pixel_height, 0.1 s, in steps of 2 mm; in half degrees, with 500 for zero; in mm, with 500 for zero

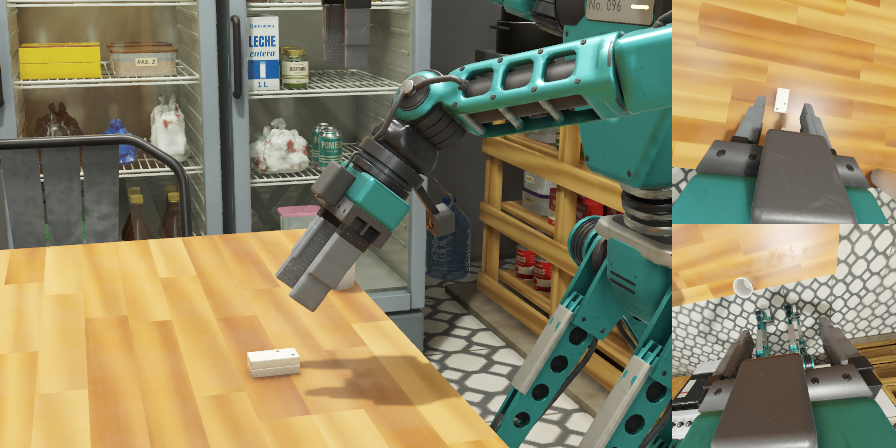R 12 107 1252, 0 100 0, -26 0 97, 94. L -34 292 882, -60 78 -17, -27 0 96, 51. Camera 1129, 0 25 97, 100 0 0

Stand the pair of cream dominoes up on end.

R344055511 L285312405498500510500
